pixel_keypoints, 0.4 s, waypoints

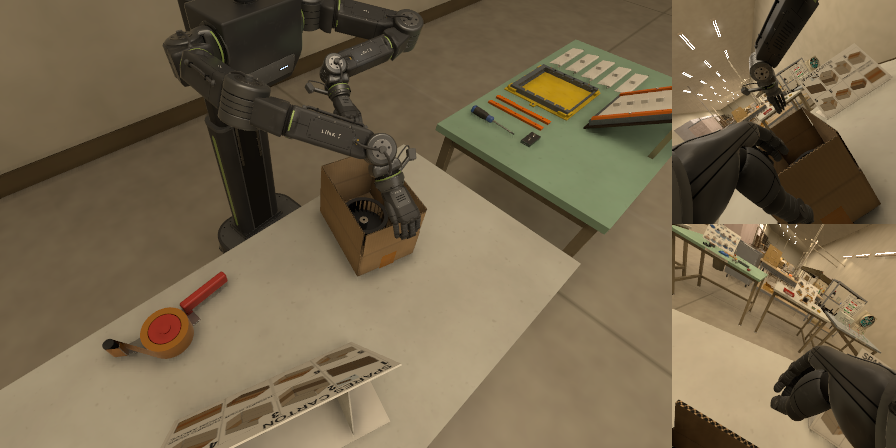R 168 10 858, 16 62 77, 41 67 -62, 4, tips 12 31 104, 17 48 105, 3 48 105, -11 48 102, -23 50 92. L 20 -243 1055, -2 89 46, -46 -42 79, 61, tips 13 3 104, 18 -70 105, 3 -70 105, -10 -68 102, -24 -77 91. Base. Camera 893, 4 -62 -78

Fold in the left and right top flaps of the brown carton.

R570452501567498503574511498t500500500i500500500m500500500r500500500l500500500 L507307501503369488510374514t500481500i500520500m500519500r500518500l500522501 B500500500
